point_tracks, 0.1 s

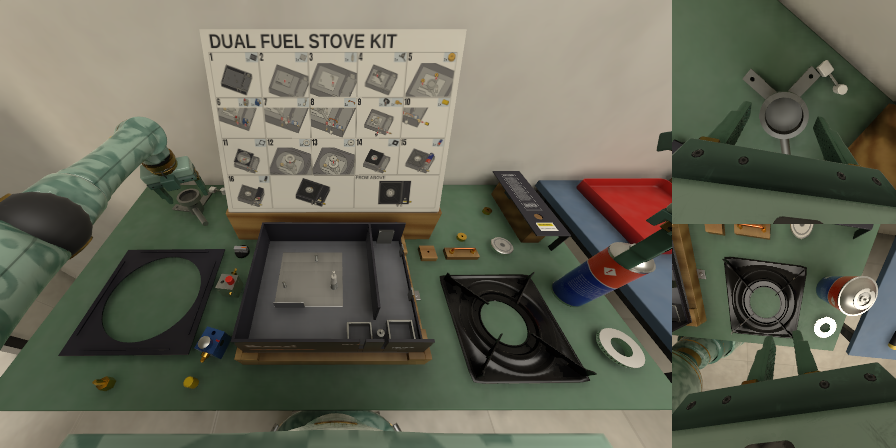R 430 45 339, 0 64 77, 94 -26 22, 24. L -435 -85 695, -7 49 87, 93 -29 24, 84. Base. Head 0 50. Camera 546, 0 -64 -77
0: (748.5, 192.3, 0.247)
1: (626.1, 259.3, 0.334)
2: (646.8, 250.2, 0.344)
10: (163.3, 165.3, 0.590)
11: (205.0, 189.3, 0.707)
12: (166.6, 198.7, 0.682)
base: (0.000, 0.000, 0.000)
head: (0.000, 0.870)

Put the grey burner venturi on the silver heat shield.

0: (748.8, 192.3, 0.247)
1: (626.2, 259.4, 0.334)
2: (646.9, 250.3, 0.344)
10: (165.0, 168.0, 0.597)
11: (206.1, 191.2, 0.714)
12: (168.1, 200.4, 0.690)
